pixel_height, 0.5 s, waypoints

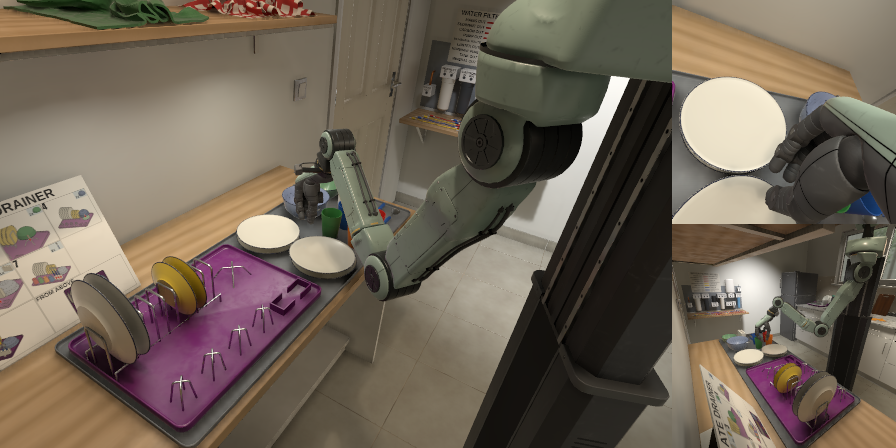R -28 597 1017, 4 99 -14, -45 14 88, 15, tips 20 39 149, 31 73 150, 9 73 150, -13 48 79. Base. Camera 726, 5 52 85, 100 -9 0

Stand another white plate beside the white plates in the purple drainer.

R310213127501494498501t500500500m501500500r500500500 B500500500
